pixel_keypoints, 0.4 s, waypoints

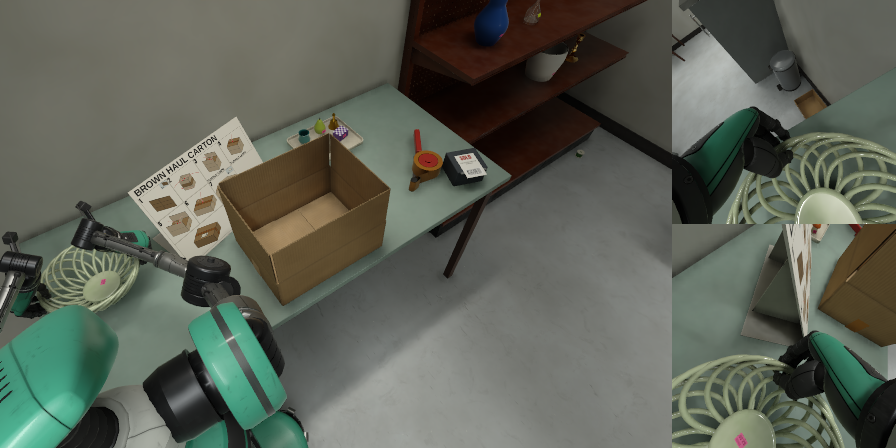R -591 86 1168, -34 55 77, 76 -32 56, 0, tips 18 39 123, 22 54 125, 5 53 125, -13 53 122, -27 51 109. L -795 201 1080, 8 33 94, 82 -55 13, 2, tips 15 -37 122, 23 -57 125, 2 -51 124, -12 -53 121, -27 -52 110. Base. Camera 1104, 1 -60 -80

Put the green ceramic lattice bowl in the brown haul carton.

R296511497296545498303541498t497531484i497478490m500493496r502489495l500500500 L171597498210606498206610499t504471487i497522490m503510495r501507497l500500500 B500500500
